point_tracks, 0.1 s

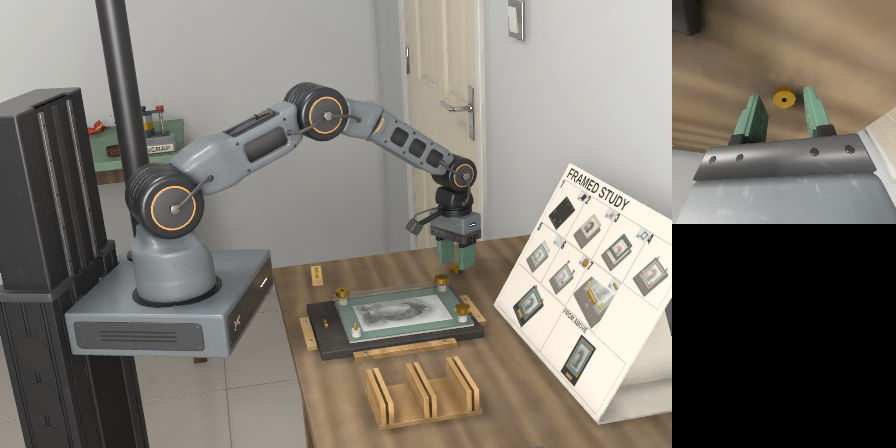R 250 73 1797, 7 94 33, -62 -21 75, 46. Base. Camera 711, -8 -94 -33
0: (453.6, 203.1, 1.758)
1: (467.1, 261.9, 1.773)
2: (443.9, 254.1, 1.822)
base: (0.000, 0.000, 0.000)

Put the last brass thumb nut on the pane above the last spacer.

0: (453.4, 211.1, 1.764)
1: (466.9, 269.5, 1.779)
2: (443.8, 261.6, 1.828)
